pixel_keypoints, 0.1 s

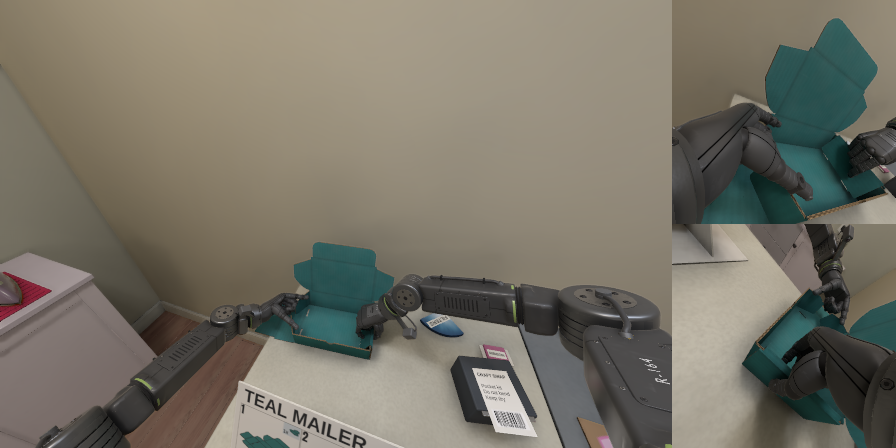R 92 312 625, 9 84 54, -99 0 16, 11, tips 12 23 105, 13 58 106, 5 37 62, -8 34 55, -18 33 49. L -104 256 661, 94 34 3, -17 54 -82, 60, tips 13 10 103, 13 -89 104, 5 -36 62, -8 -34 55, -18 -33 50. Base. Camera 1450, 0 -83 -56

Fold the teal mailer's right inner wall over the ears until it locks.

R531625500539666499525664501t500502499i505507499m500500500r500500500l500500500 L426607500459648494468609505t500500500i500500500m500499500l501501499 B500500500
